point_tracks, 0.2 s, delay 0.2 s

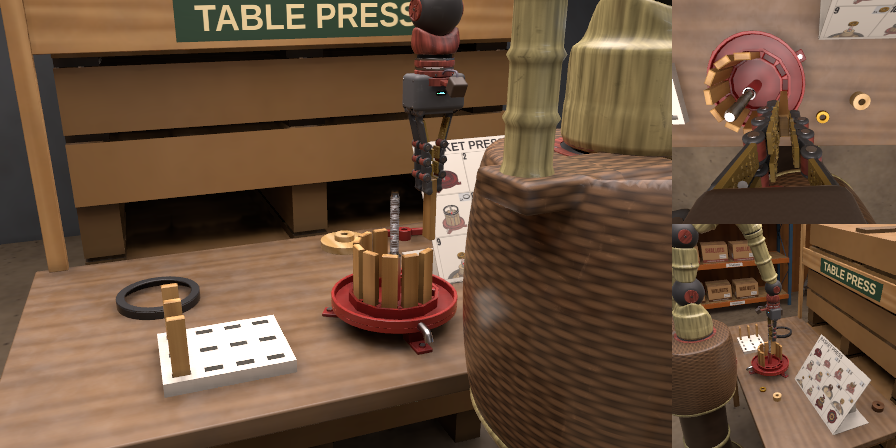R 162 -74 1055, 1 95 31, 94 -12 32, 10. Base. Camera 526, -2 -95 -32
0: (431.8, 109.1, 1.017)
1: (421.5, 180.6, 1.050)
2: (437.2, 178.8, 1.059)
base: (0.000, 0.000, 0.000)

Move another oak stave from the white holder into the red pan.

0: (431.0, 149.9, 1.037)
1: (423.4, 218.0, 1.074)
2: (433.8, 216.7, 1.080)
